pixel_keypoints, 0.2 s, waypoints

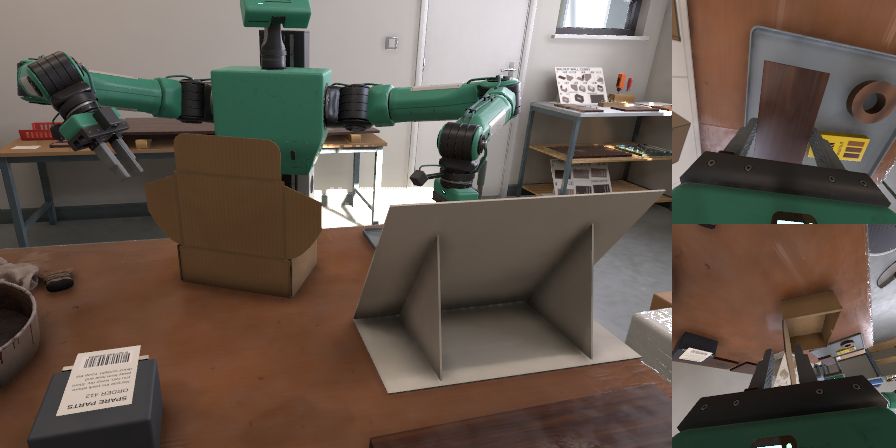R -387 -98 904, 57 81 14, 26 -35 90, 29. L 239 33 1021, -2 93 36, -22 -36 91, 74. Base. Camera 1246, 2 -93 -37

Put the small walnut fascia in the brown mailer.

R252340500285426500302416500 L608429492594501485610521500 B500500500
